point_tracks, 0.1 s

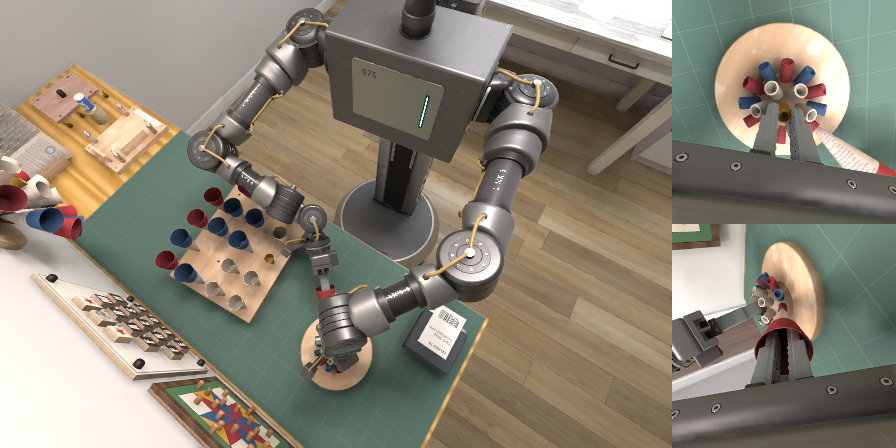R -24 188 827, 17 98 13, -13 -11 99, 10. L -3 314 785, -5 47 88, -52 -76 38, 14. Base. Camera 925, -7 -40 -91
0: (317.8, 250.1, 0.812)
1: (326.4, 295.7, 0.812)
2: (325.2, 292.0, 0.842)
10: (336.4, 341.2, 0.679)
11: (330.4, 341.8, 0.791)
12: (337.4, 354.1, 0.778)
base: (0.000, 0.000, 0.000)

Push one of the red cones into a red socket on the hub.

0: (317.1, 250.5, 0.811)
1: (326.1, 296.2, 0.811)
2: (324.4, 292.3, 0.843)
10: (335.8, 340.6, 0.681)
11: (330.4, 341.8, 0.792)
12: (336.4, 352.5, 0.781)
